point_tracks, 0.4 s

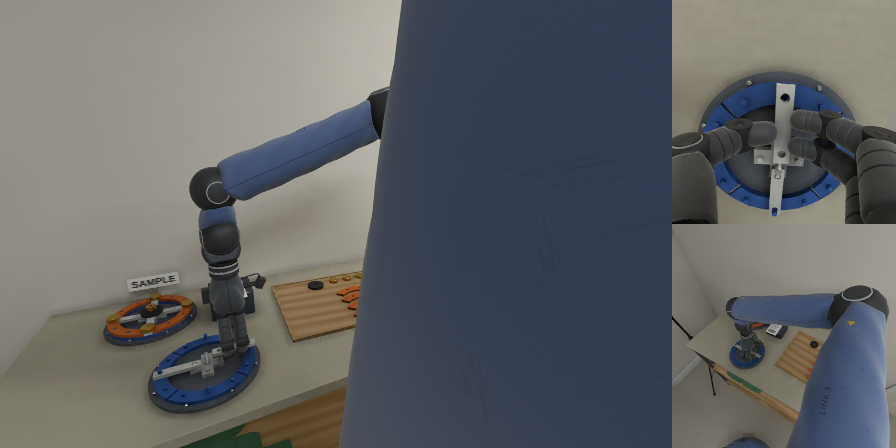R -233 278 685, 2 97 25, 43 22 -87, 10, tips 0 -18 159, 15 15 161, -15 15 161. Base. Camera 491, -1 -97 -26
0: (226.7, 297.6, 0.655)
1: (231.6, 341.5, 0.699)
2: (233.4, 349.2, 0.672)
3: (0.000, -0.018, 0.159)
4: (0.015, 0.015, 0.161)
5: (-0.015, 0.015, 0.161)
base: (0.000, 0.000, 0.000)

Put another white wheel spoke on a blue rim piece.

0: (226.5, 297.7, 0.657)
1: (231.6, 343.0, 0.695)
2: (232.7, 348.0, 0.678)
3: (0.000, -0.010, 0.155)
4: (0.015, 0.010, 0.158)
5: (-0.015, 0.009, 0.157)
